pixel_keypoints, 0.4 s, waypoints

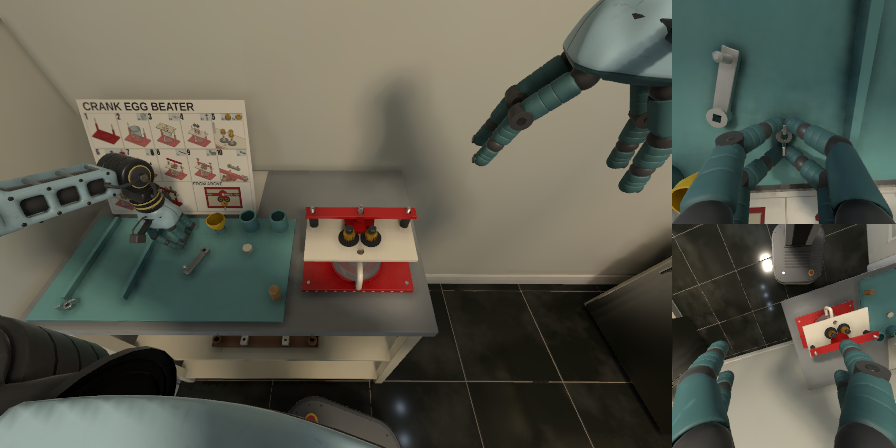R 220 -70 267, 0 63 78, -95 -23 19, 112, tips 19 -66 131, 19 66 131, -19 66 131, -19 -66 131. L -403 39 682, 0 62 78, -100 -6 5, 0, tips 19 8 130, 19 -7 131, -19 -7 131, -19 8 131. Base. Camera 585, 0 -63 -78

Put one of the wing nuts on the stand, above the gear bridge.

R831171498i500500500m500500500 L315462461338512467346512466t500490496i500515492m500515493r500485493 B500500500
